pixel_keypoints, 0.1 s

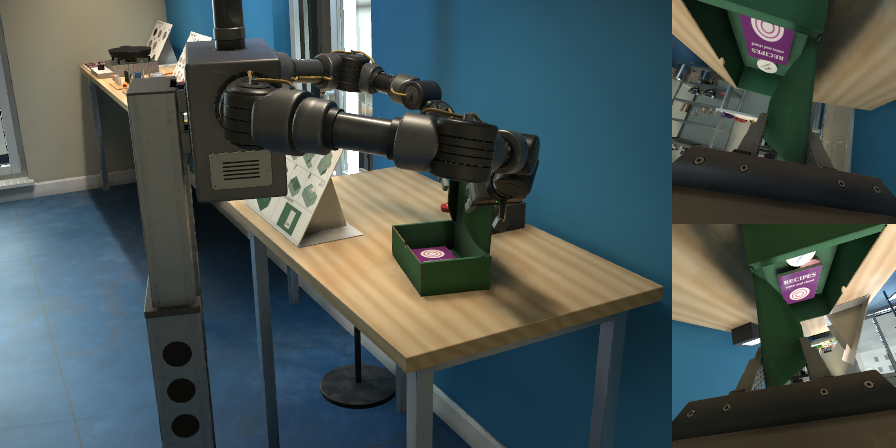R 318 -39 1698, -16 29 94, -98 6 -18, 44. L 287 -95 1853, 15 82 -55, 98 -6 18, 45. Base. Camera 739, -3 -94 -34

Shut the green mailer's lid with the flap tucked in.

R662445500656471500630473501 L607382500630438500607440500 B500500500
